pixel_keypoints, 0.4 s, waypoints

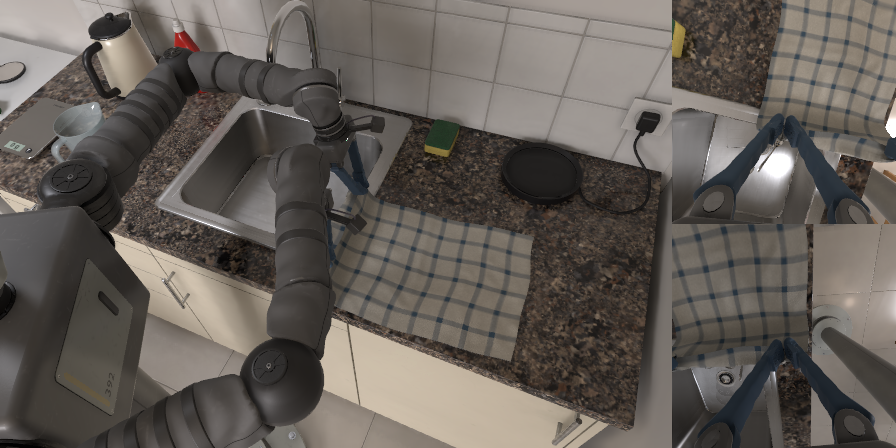R -21 68 976, 15 60 78, -32 78 -54, 2. L 52 -81 1074, 36 63 69, -33 78 -54, 2. Camera 1824, -8 -59 -80

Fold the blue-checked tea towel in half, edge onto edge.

R513469397537525398534543392 L542350408564427405568412409
